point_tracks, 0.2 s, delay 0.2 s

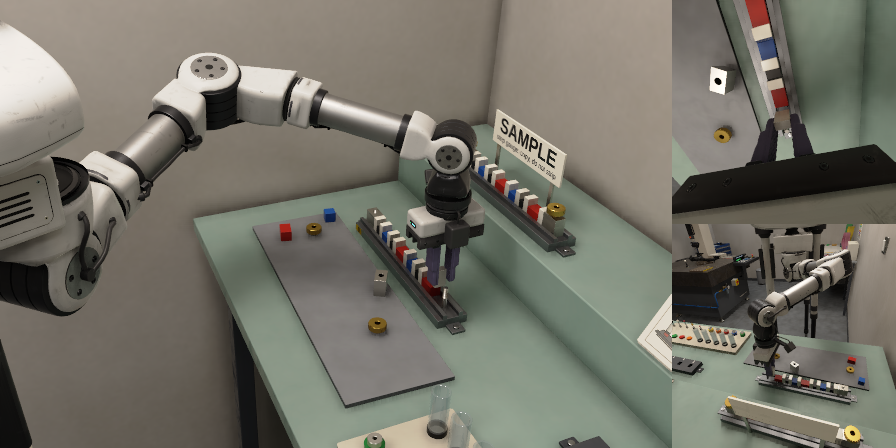R 168 80 1185, 0 85 52, 93 -20 32, 19. Base. Camera 751, 1 -85 -52
0: (445.7, 208.2, 1.122)
1: (429.4, 275.9, 1.178)
2: (450.9, 270.5, 1.191)
base: (0.000, 0.000, 0.000)

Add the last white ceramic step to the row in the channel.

0: (443.6, 222.1, 1.136)
1: (429.9, 287.8, 1.194)
2: (446.8, 283.4, 1.203)
